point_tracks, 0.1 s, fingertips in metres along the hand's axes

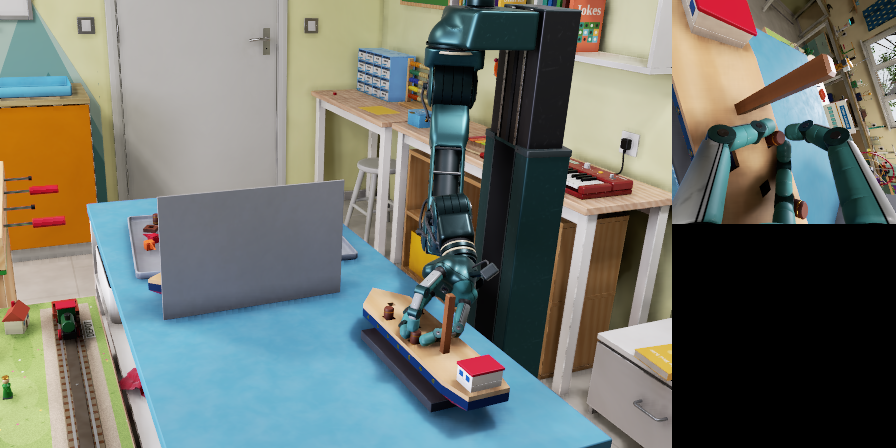R 126 168 1149, -58 65 -49, -80 -55 23, 16, tips 0 -21 152, 9 5 148, -16 9 152. Base. Camera 624, 3 -94 -34
0: (452.1, 277.3, 1.208)
1: (423.7, 335.3, 1.145)
2: (404.9, 322.1, 1.153)
3 thumb: (0.000, -0.021, 0.152)
4 index: (0.009, 0.005, 0.148)
5 middle: (-0.016, 0.009, 0.152)
base: (0.000, 0.000, 0.000)

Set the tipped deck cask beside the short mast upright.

0: (451.7, 274.9, 1.207)
1: (423.6, 333.1, 1.143)
2: (404.1, 319.4, 1.152)
3 thumb: (0.000, -0.020, 0.152)
4 index: (0.009, 0.006, 0.148)
5 middle: (-0.017, 0.010, 0.152)
